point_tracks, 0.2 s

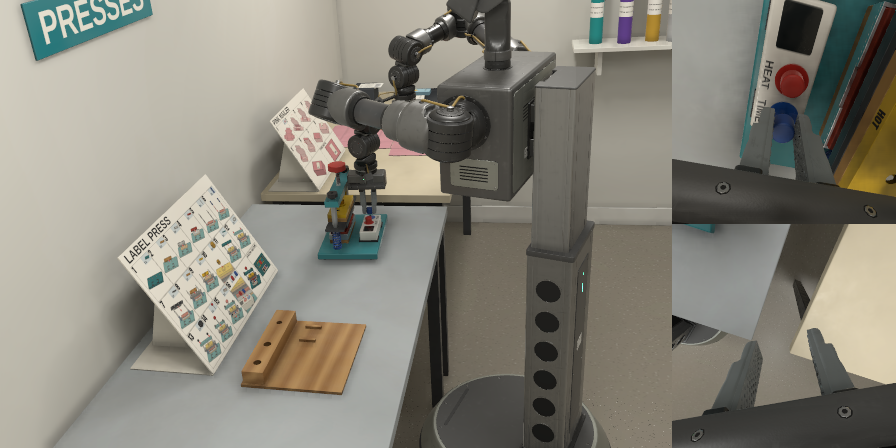R 228 -272 2305, 9 90 42, -34 -37 86, 42. L 101 -45 2170, 10 90 43, -98 1 19, 18. Base. Camera 1759, -9 -90 -43
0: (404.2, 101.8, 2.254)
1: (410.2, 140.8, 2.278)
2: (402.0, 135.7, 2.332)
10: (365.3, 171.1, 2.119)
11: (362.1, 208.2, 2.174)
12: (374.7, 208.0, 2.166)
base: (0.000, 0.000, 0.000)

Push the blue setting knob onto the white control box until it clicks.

0: (404.1, 101.9, 2.254)
1: (410.2, 140.8, 2.278)
2: (401.9, 135.7, 2.332)
10: (365.4, 172.7, 2.121)
11: (365.2, 209.7, 2.174)
12: (371.9, 209.6, 2.170)
